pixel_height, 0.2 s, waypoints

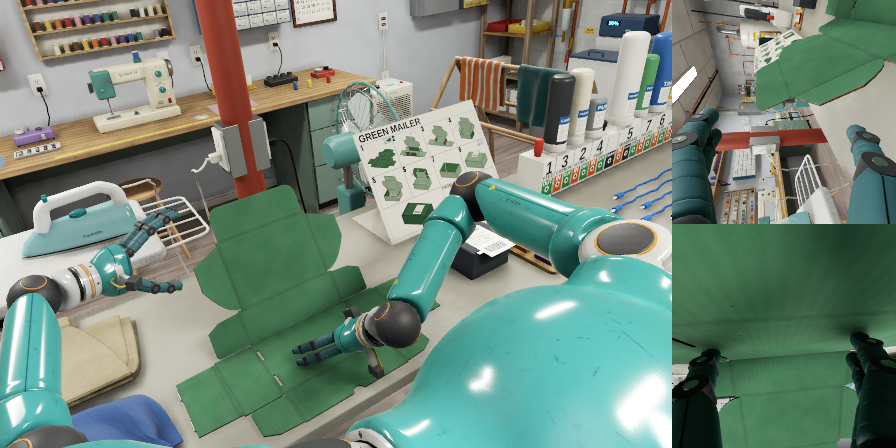R -69 655 700, -50 63 59, -79 -5 -61, 126, tips 0 -76 146, 12 75 146, -12 74 147. L -351 455 746, 60 20 78, -11 98 -16, 126, tips 0 75 145, 12 -74 146, -12 -74 146. Base. Camera 674, -5 49 87, 100 9 0

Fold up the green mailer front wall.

R332340010500499497492t500509502i500486504 L170250219500500500500t500499501i500500500m500500500 B500500500
